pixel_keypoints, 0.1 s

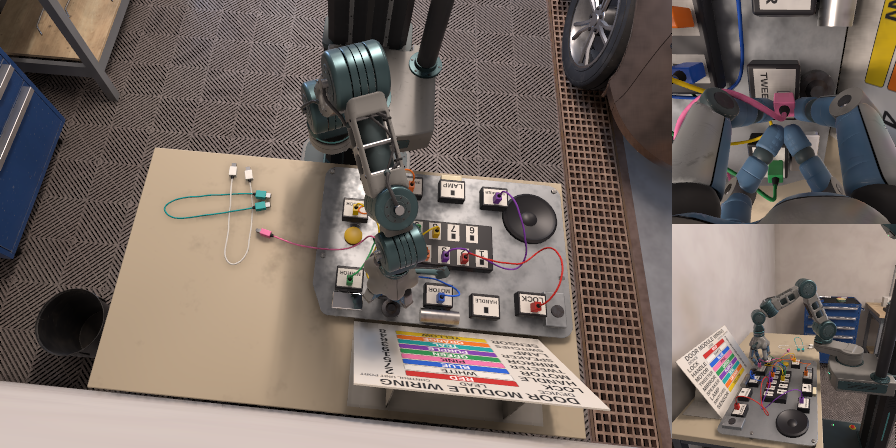R 110 136 1019, 0 37 93, -77 59 -24, 13, tips 0 -22 157, 23 0 157, 0 10 152, -10 0 152. Base. Camera 1074, 1 -38 -93

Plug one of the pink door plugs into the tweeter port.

R560568500552587499545595501t500512494i481500491m500494497r506500497 B500500500
